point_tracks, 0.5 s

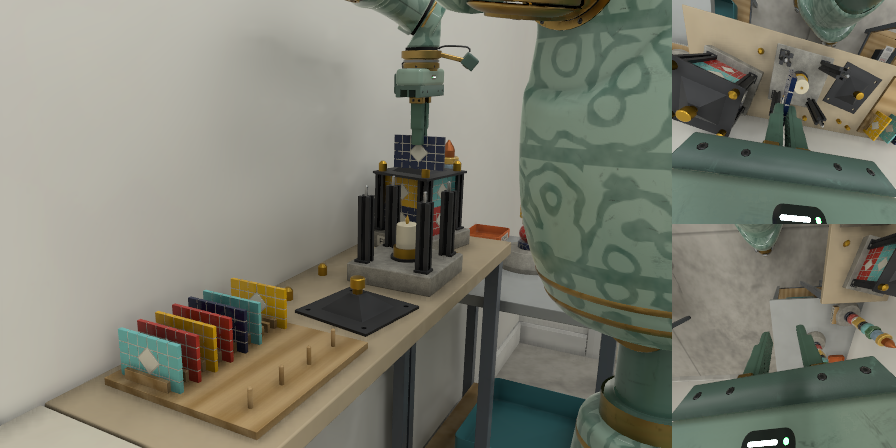R 500 -287 1149, -1 97 26, -94 -9 32, 34. L 150 -155 1128, 1 97 24, -50 21 -84, 5. Base. Camera 379, 0 -97 -25
0: (616.3, -3.2, 1.118)
1: (624.4, 66.4, 1.141)
2: (592.2, 66.0, 1.158)
10: (420.1, 68.2, 1.100)
11: (415.6, 137.6, 1.118)
12: (421.0, 136.3, 1.139)
base: (0.000, 0.000, 0.000)

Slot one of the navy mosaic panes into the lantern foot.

0: (616.1, -3.3, 1.118)
1: (624.2, 66.4, 1.140)
2: (592.0, 65.9, 1.158)
10: (421.8, 74.9, 1.108)
11: (417.7, 143.6, 1.129)
12: (422.1, 142.4, 1.146)
base: (0.000, 0.000, -0.001)
